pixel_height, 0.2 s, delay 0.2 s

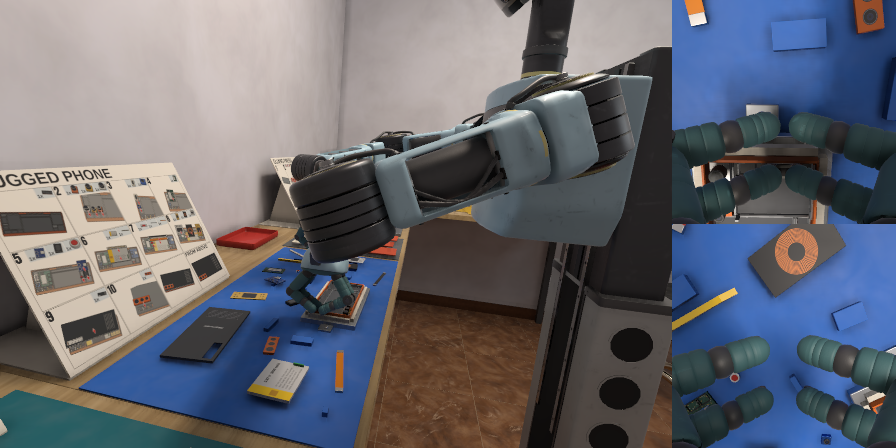R -19 271 903, 17 97 19, 76 0 -65, 14, tips 19 -15 109, 19 15 109, -19 15 109, -19 -15 109. L -13 309 626, -6 96 -26, -97 0 22, 4, tips 19 10 109, 19 -10 109, -19 -9 108, -19 9 108. Base. Camera 326, 1 21 98, 100 -6 0

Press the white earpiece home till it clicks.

R321252055500500500500t500500500i500500500m500500501r500500500 L318319010500500500501t500500500i500499500m500498502r500503502 B500500500
